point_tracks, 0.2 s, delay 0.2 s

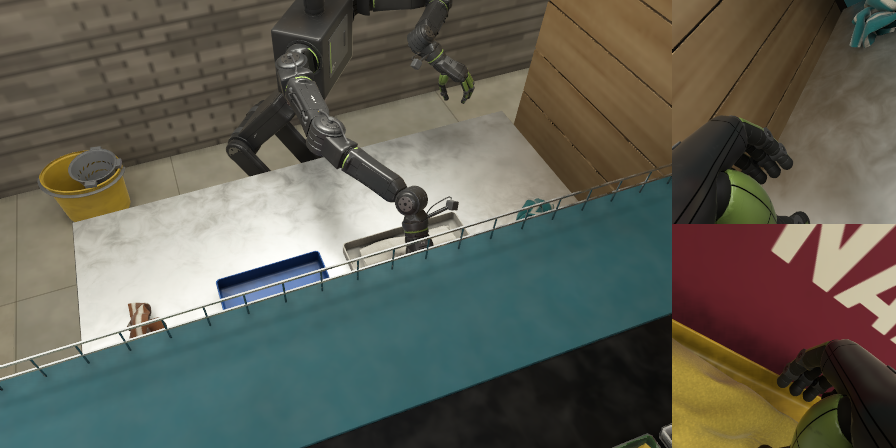R 235 145 1478, 6 66 74, 22 72 -66, 56, tips 15 11 124, 21 82 126, 4 83 125, -12 84 122, -28 85 110. L 381 -404 1833, 18 68 71, -89 -19 41, 41, tips 15 -19 124, 21 -75 125, 4 -75 125, -12 -75 121, -27 -77 110. Base. Camera 2164, -2 -64 -77
0: (428.8, 249.7, 1.389)
1: (421.3, 267.7, 1.503)
2: (431.1, 290.8, 1.453)
3: (0.015, 0.011, 0.124)
4: (0.021, 0.082, 0.126)
5: (0.004, 0.083, 0.125)
6: (-0.012, 0.084, 0.122)
7: (-0.028, 0.085, 0.110)
10: (452.6, 63.9, 1.748)
11: (444.7, 95.8, 1.846)
12: (463.3, 97.6, 1.821)
13: (0.015, -0.019, 0.124)
14: (0.021, -0.075, 0.125)
15: (0.004, -0.075, 0.125)
16: (-0.012, -0.075, 0.121)
17: (-0.027, -0.077, 0.110)
base: (0.000, 0.000, 0.000)

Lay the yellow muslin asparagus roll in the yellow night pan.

0: (429.7, 252.5, 1.395)
1: (422.6, 271.2, 1.507)
2: (431.5, 292.3, 1.461)
3: (0.015, 0.017, 0.124)
4: (0.020, 0.079, 0.126)
5: (0.004, 0.080, 0.125)
6: (-0.012, 0.081, 0.122)
7: (-0.028, 0.083, 0.110)
10: (452.6, 63.9, 1.748)
11: (444.7, 95.8, 1.846)
12: (463.4, 97.7, 1.821)
13: (0.015, -0.020, 0.124)
14: (0.021, -0.074, 0.125)
15: (0.004, -0.074, 0.125)
16: (-0.013, -0.075, 0.121)
